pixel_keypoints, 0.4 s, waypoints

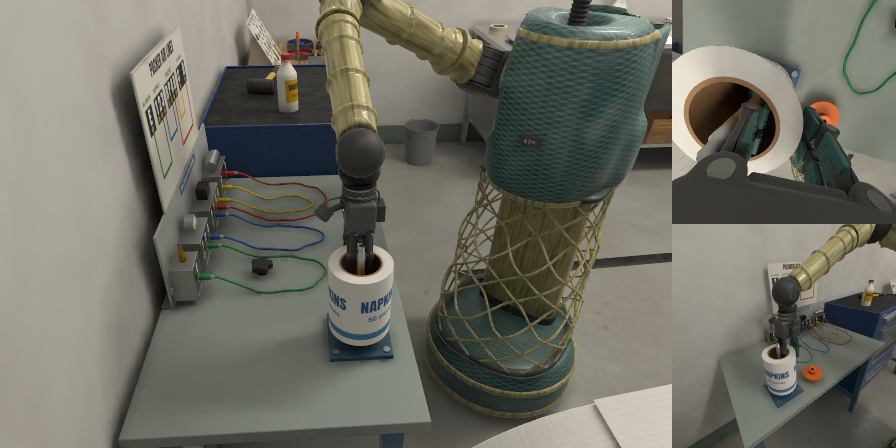R 43 69 973, 1 84 55, -9 -54 83, 40. Base. Camera 1577, 0 -83 -56

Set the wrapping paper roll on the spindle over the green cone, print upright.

R522461489522554487518524493 B500500500
